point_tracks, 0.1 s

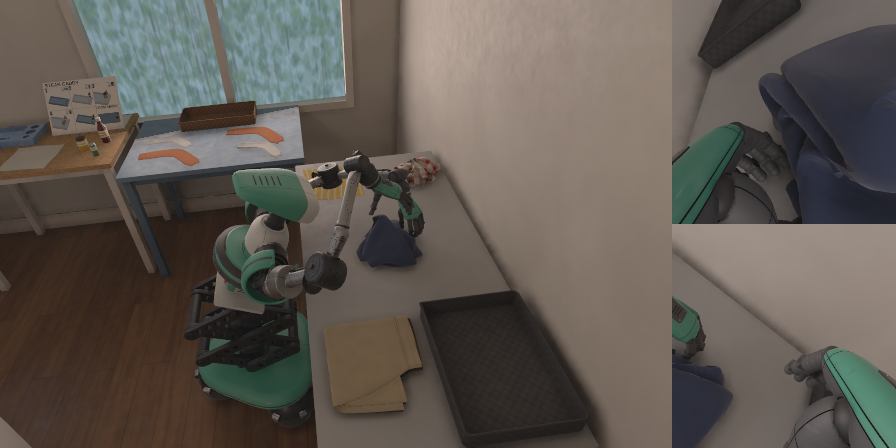R 175 -47 1478, 6 78 62, 99 -13 6, 96, tips 15 -12 123, 21 106 124, 4 106 125, -13 107 122, -28 104 102. L 281 27 1787, 6 77 63, -42 -56 72, 50, tips 15 -14 124, 21 -79 125, 4 -79 125, -12 -80 122, -27 -82 109. Base. Camera 1173, -6 -78 -62
0: (388.8, 177.9, 1.403)
1: (370.9, 210.9, 1.475)
2: (405.7, 206.6, 1.481)
3: (0.015, -0.012, 0.123)
4: (0.021, 0.106, 0.124)
5: (0.004, 0.106, 0.125)
6: (-0.013, 0.107, 0.122)
7: (-0.028, 0.104, 0.102)
10: (407.1, 205.6, 1.711)
11: (401.2, 224.8, 1.812)
12: (410.6, 234.8, 1.762)
13: (0.015, -0.014, 0.124)
14: (0.021, -0.079, 0.125)
15: (0.004, -0.079, 0.125)
16: (-0.012, -0.080, 0.122)
17: (-0.027, -0.082, 0.109)
base: (0.000, 0.000, 0.000)

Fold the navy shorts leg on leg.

10: (406.9, 206.9, 1.715)
11: (401.0, 226.0, 1.815)
12: (410.4, 235.9, 1.766)
14: (0.021, -0.080, 0.125)
15: (0.004, -0.080, 0.125)
